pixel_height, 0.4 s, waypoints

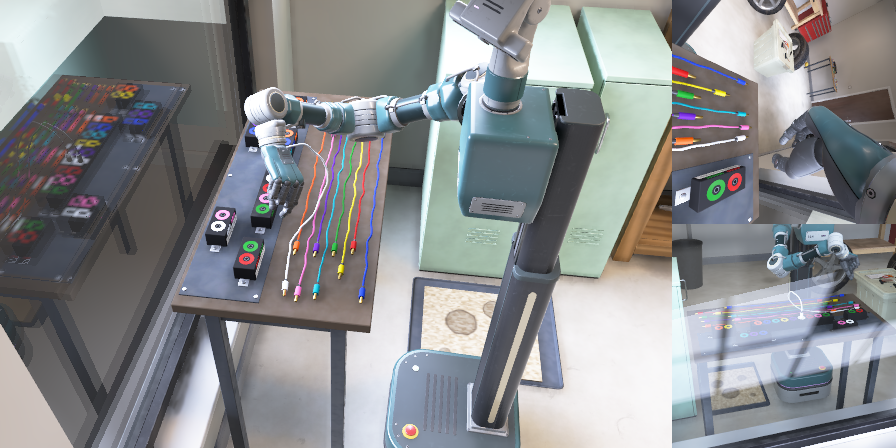R -123 925 1029, -30 90 -32, 71 -2 -71, 8, tips 15 30 124, 15 63 126, 6 43 74, -10 40 66, -21 40 59. Base. Camera 1120, 0 69 73, 100 0 0

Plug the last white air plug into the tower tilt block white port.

R281242145475441514499t500500500i501501499m501500499r500500500l500500500 B500500500
